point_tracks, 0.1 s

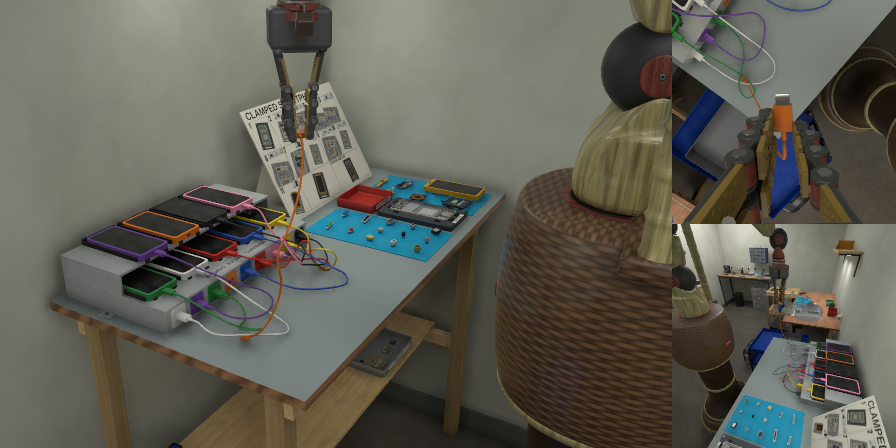R -56 -152 1029, -1 92 40, 98 -7 18, 15. Base. Camera 662, 1 -91 -40
0: (298.2, 47.0, 0.980)
1: (288.0, 126.1, 1.025)
2: (310.1, 125.2, 1.032)
base: (0.000, 0.000, 0.000)

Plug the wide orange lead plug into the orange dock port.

0: (312.0, 15.1, 0.980)
1: (306.5, 95.5, 1.027)
2: (319.6, 95.2, 1.029)
